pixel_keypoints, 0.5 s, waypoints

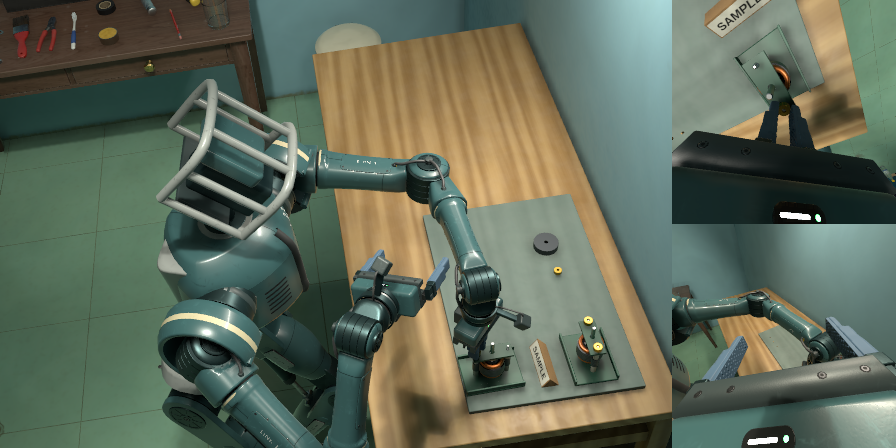R 129 65 1536, 45 -51 73, 87 9 -48, 110. L 279 247 1777, 9 65 75, -58 65 -49, 16. Base. Camera 1635, -10 -66 -75

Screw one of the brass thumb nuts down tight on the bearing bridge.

R545615500 L641631500631683506646683494 B500500500
